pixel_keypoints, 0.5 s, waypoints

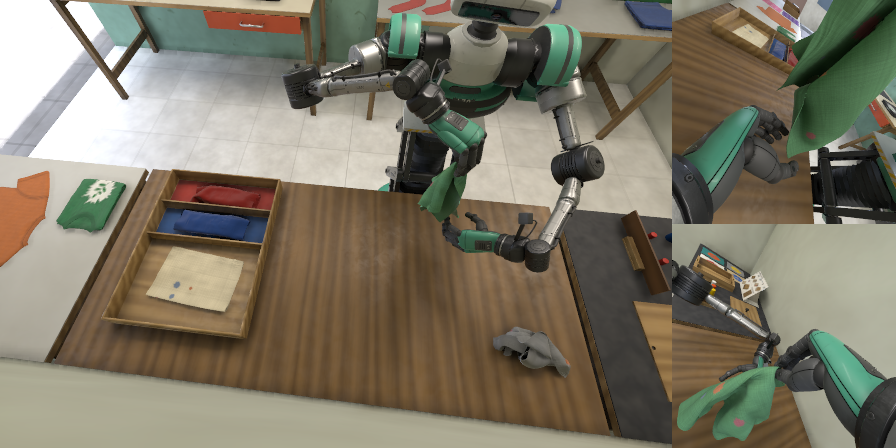R 286 -132 667, 27 62 74, 75 34 -57, 0, tips 16 43 124, 23 55 127, 7 44 124, -13 47 121, -27 49 109. L 355 -16 868, -8 -56 83, 96 -27 -9, 44, tips 15 -17 124, 21 -76 125, 4 -76 125, -12 -76 122, -28 -79 109. Base. Camera 962, 1 -48 -88

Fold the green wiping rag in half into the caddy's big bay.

R629339500t503532482i496478490m498493496r500500500l500500500 L638520510628479508610487509t500500500i500500500m500500500r500500500l500500500 B500500500
